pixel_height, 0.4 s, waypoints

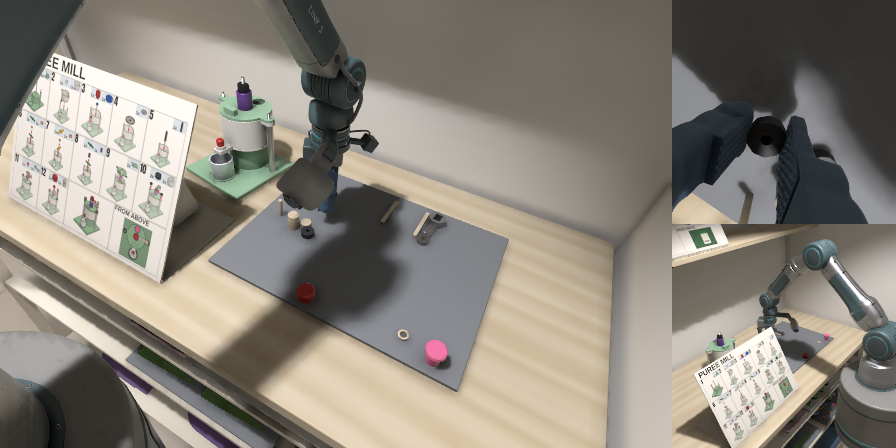R 12 492 589, 0 100 0, -5 0 -100, 23. Base. Camera 546, 4 68 73, 100 -6 0

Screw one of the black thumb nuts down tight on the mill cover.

R303160134500480500490 B500500500
